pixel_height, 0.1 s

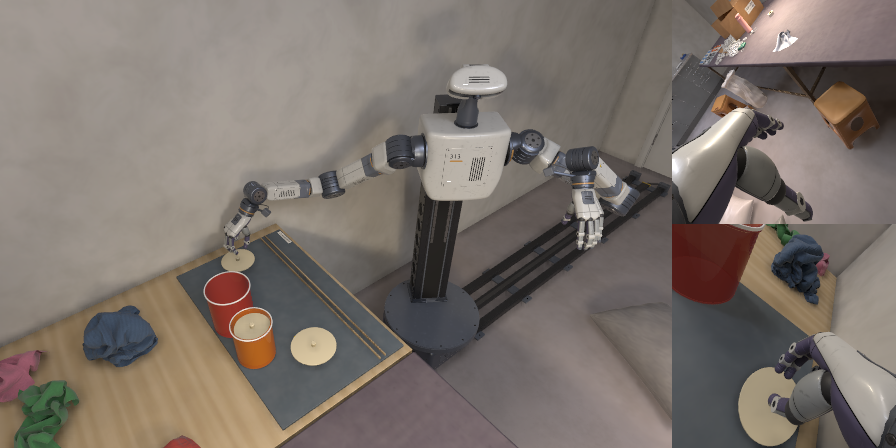R -382 1152 1318, 1 100 -3, -78 -1 -63, 27, tips 15 26 124, 23 68 126, 6 68 125, -10 40 66, -21 39 60. L 698 911 1089, 0 100 0, -4 0 100, 96, tips 15 12 123, 21 -106 124, 4 -106 125, -13 -107 122, -28 -104 102. Base. Camera 1253, -1 62 78, 100 2 0

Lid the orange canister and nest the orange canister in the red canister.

R237251063503503501500t500500500i501499500m500500500r500500500l500500500 B500500500
